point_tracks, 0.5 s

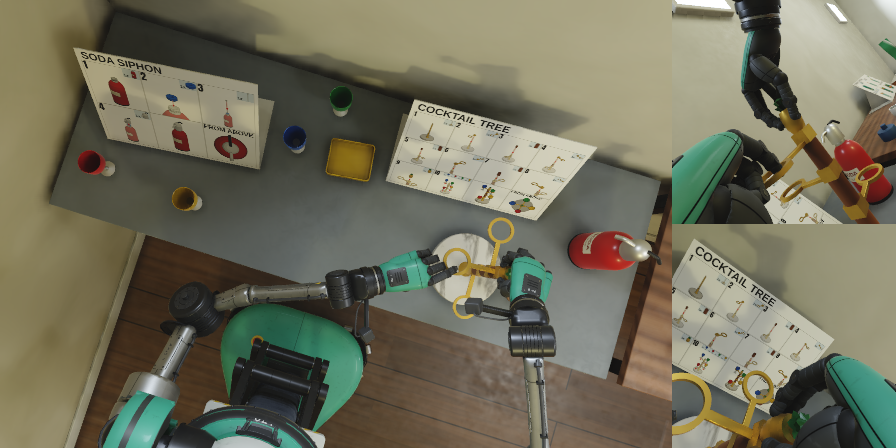R 341 98 1052, -1 5 100, 36 -93 5, 20, tips 17 29 124, 24 61 124, 7 67 125, -10 43 56, -22 42 51. L 217 103 1120, 68 -11 72, -69 21 69, 41, tips 15 -9 124, 15 -85 125, 7 -44 74, -10 -40 66, -21 -39 59. Base. Camera 1414, 1 -6 -100
0: (527.2, 274.6, 0.932)
1: (501.4, 281.2, 1.051)
2: (508.3, 262.5, 1.053)
3: (0.017, 0.029, 0.124)
4: (0.024, 0.061, 0.124)
5: (0.007, 0.067, 0.125)
6: (-0.010, 0.043, 0.056)
7: (-0.022, 0.042, 0.051)
10: (403.4, 281.8, 1.034)
11: (425.0, 273.1, 1.141)
12: (448.5, 269.0, 1.099)
13: (0.015, -0.009, 0.124)
14: (0.015, -0.085, 0.125)
15: (0.007, -0.044, 0.074)
16: (-0.010, -0.040, 0.066)
17: (-0.021, -0.039, 0.059)
base: (0.000, 0.000, 0.000)

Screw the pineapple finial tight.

0: (528.9, 275.3, 0.932)
1: (504.8, 277.2, 1.051)
2: (508.5, 268.0, 1.052)
3: (0.020, 0.062, 0.111)
4: (0.022, 0.046, 0.119)
5: (0.006, 0.047, 0.117)
7: (-0.021, 0.041, 0.051)
10: (403.5, 282.7, 1.033)
11: (425.7, 273.7, 1.139)
12: (448.1, 270.0, 1.099)
13: (0.015, -0.010, 0.124)
14: (0.016, -0.080, 0.125)
15: (0.007, -0.043, 0.073)
